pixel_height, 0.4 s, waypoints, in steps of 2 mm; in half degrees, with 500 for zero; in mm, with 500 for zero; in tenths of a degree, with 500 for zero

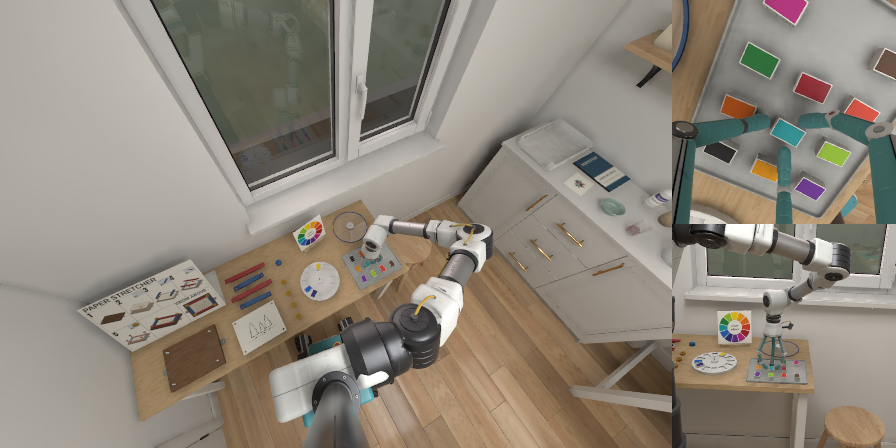R 151 1221 425, 0 100 0, 43 0 -90, 34, tips 0 -23 200, 21 12 199, -20 12 199. Base. Camera 1996, 0 89 46, 100 0 0

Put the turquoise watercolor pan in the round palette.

R366261385500500500501t500500500i499500500m501500500 B500500500
